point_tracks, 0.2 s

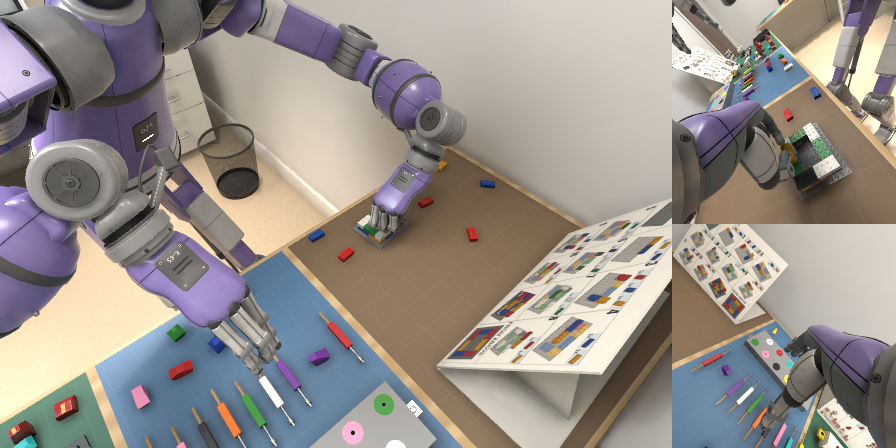R -124 116 478, 4 66 75, 85 37 -37, 96, tips 15 -12 123, 21 106 124, 4 106 125, -13 107 122. L 107 0 823, 4 66 75, 72 -53 44, 3, tips 18 -34 106, 18 -60 108, 6 -43 74, -10 -40 66. Base. Camera 655, -4 -66 -75
0: (201.4, 261.1, 0.389)
1: (194.6, 299.8, 0.500)
2: (268.8, 344.8, 0.457)
3: (0.015, -0.012, 0.123)
4: (0.021, 0.106, 0.124)
5: (0.004, 0.106, 0.125)
6: (-0.013, 0.107, 0.122)
10: (391.8, 179.0, 0.734)
11: (391.5, 219.9, 0.828)
12: (383.9, 226.0, 0.818)
13: (0.018, -0.034, 0.106)
14: (0.018, -0.060, 0.108)
15: (0.006, -0.043, 0.074)
16: (-0.010, -0.040, 0.066)
base: (0.000, 0.000, 0.000)

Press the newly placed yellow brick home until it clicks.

0: (201.5, 261.1, 0.389)
1: (194.6, 299.8, 0.500)
2: (268.9, 344.7, 0.457)
10: (392.3, 180.3, 0.736)
11: (391.9, 220.9, 0.830)
12: (384.3, 227.1, 0.820)
13: (0.018, -0.033, 0.106)
15: (0.006, -0.043, 0.075)
